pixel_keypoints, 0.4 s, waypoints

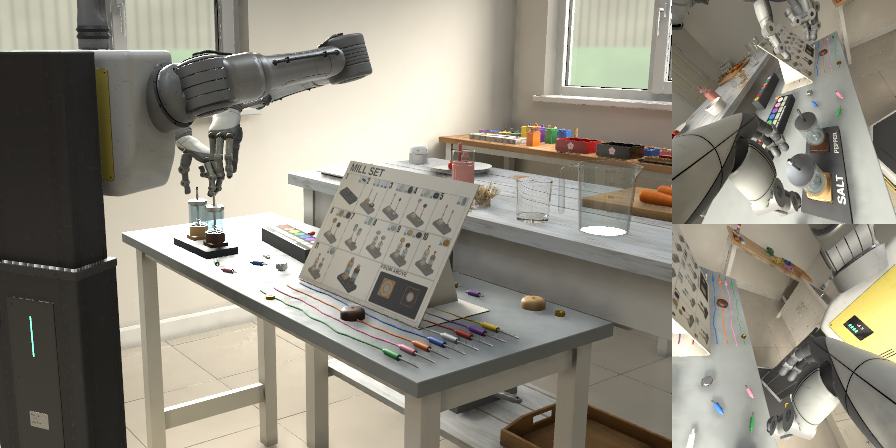R -255 -131 1959, 1 98 22, -16 22 -96, 61, tips 12 12 134, 26 89 135, 7 89 135, -11 43 71. L -368 -91 2184, -1 98 18, -93 -8 36, 61, tips 12 -12 134, 25 -89 135, 7 -89 135, -11 -44 71. Base. Camera 529, 0 -98 -22

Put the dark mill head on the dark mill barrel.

R429386442434459446428470440t500500500i500500500m500501500r499500500 L355341552343404545370404557t500500500m500500500r500500500 B500500500
